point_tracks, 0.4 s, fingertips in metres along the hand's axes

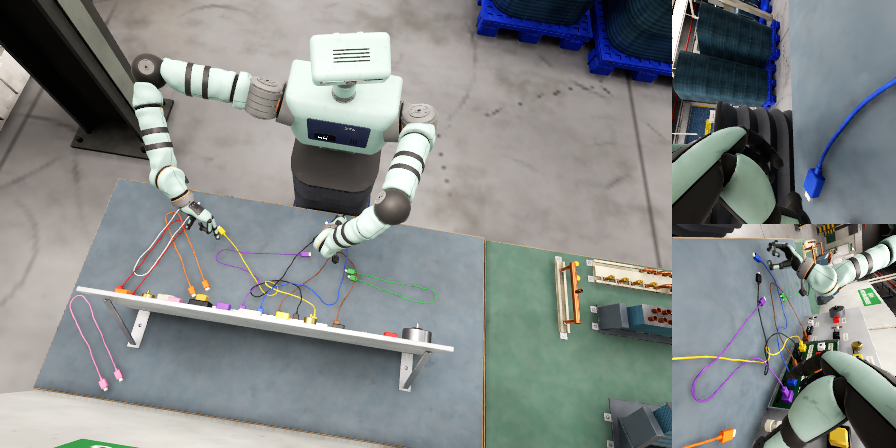R -417 25 1161, -21 74 63, 95 32 -6, 61, tips 13 -11 103, 13 89 104, 6 37 62. L -16 1 1339, -40 -5 92, -73 63 -28, 19, tips 13 -18 90, 14 -61 92, 6 -37 62. Base. Camera 1290, 6 -35 -93
0: (201.1, 201.2, 1.085)
1: (189.9, 227.0, 1.163)
2: (213.8, 235.3, 1.158)
3 thumb: (0.013, -0.011, 0.103)
4 index: (0.013, 0.089, 0.104)
5 middle: (0.006, 0.037, 0.062)
10: (344.4, 225.0, 1.229)
11: (326.5, 226.7, 1.334)
12: (334.4, 219.9, 1.344)
13 thumb: (0.013, -0.018, 0.090)
14 index: (0.014, -0.061, 0.092)
15 middle: (0.006, -0.037, 0.062)
base: (0.000, 0.000, 0.000)

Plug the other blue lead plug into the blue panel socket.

0: (200.9, 201.0, 1.084)
1: (189.8, 226.9, 1.163)
2: (213.6, 235.1, 1.158)
3 thumb: (0.012, -0.010, 0.103)
10: (344.3, 225.1, 1.232)
11: (326.6, 226.8, 1.336)
12: (334.3, 220.0, 1.347)
13 thumb: (0.014, -0.018, 0.091)
14 index: (0.014, -0.060, 0.092)
